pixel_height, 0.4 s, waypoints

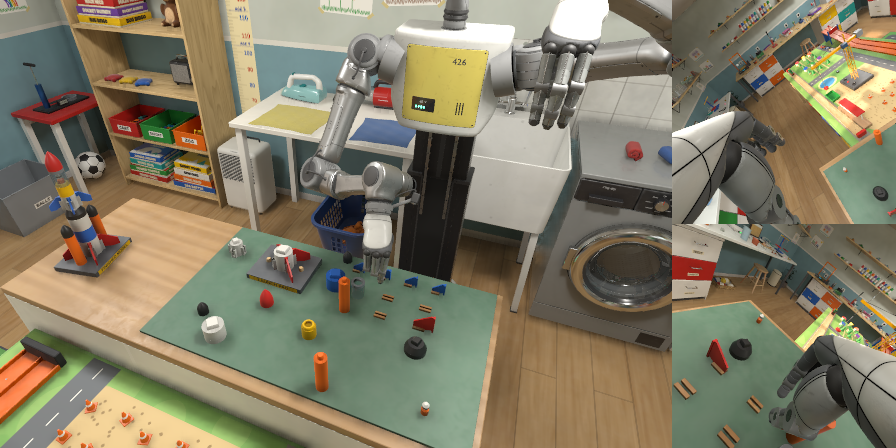R 100 713 758, 0 100 -8, -17 -7 -98, 6, tips 16 35 134, 17 67 136, 7 47 80, -11 44 71. L 311 235 624, 0 100 0, 39 0 92, 104, tips 9 10 133, 25 -112 135, 6 -113 135, -11 -113 131. Base. Camera 830, -1 59 81, 100 1 0

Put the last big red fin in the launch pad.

R423300101505526489499t500500500i500499499m500500500r500500500 L543101595500500500500 B500500500
